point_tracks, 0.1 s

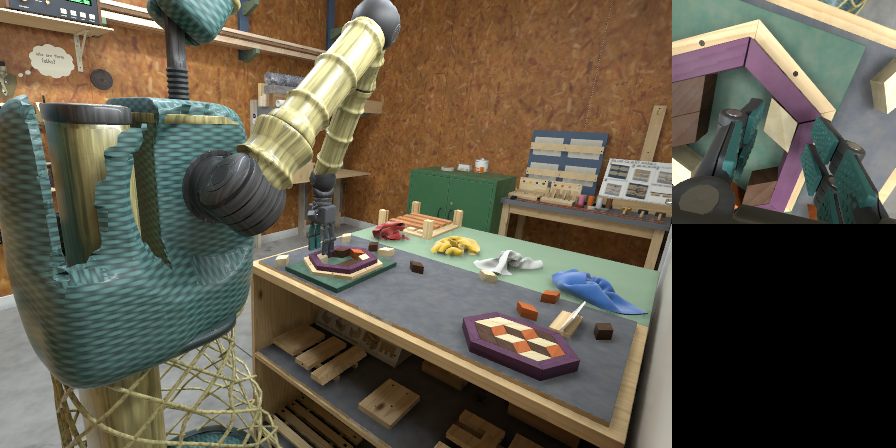R -51 76 1269, -3 96 26, -75 -20 63, 50. Base. Camera 508, 4 -96 -27
0: (321.0, 211.2, 1.238)
1: (327.7, 247.9, 1.247)
2: (312.9, 243.1, 1.291)
base: (0.000, 0.000, 0.000)

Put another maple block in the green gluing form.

0: (311.8, 209.4, 1.240)
1: (319.4, 245.7, 1.252)
2: (303.3, 241.5, 1.290)
